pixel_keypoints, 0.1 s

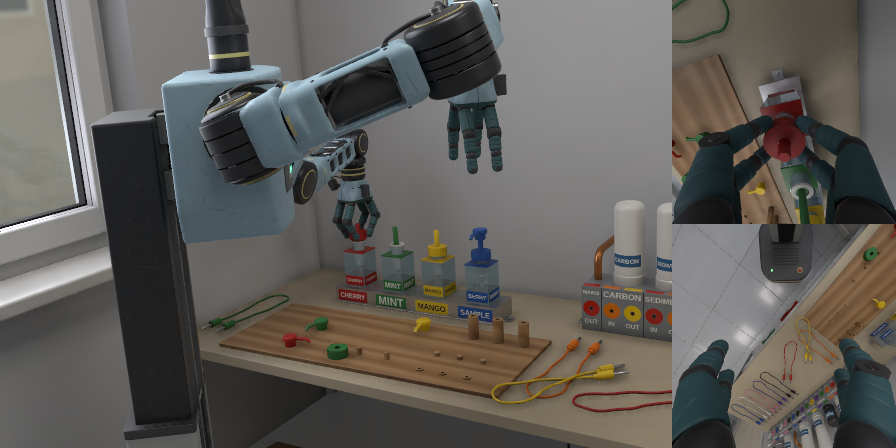R 214 -103 1298, 8 97 23, -8 -23 97, 112, tips 19 -66 131, 19 66 131, -19 66 131, -19 -66 131. L 53 21 2053, 8 97 23, 77 -21 61, 22, tips 19 20 130, 19 -19 130, -19 -20 130, -19 20 131. Base. Camera 1482, -8 -97 -24

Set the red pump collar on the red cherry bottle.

R633282500647409500626390500 L517446501525515500517519504t500494498i500511496m500511496r500488496 B500500500
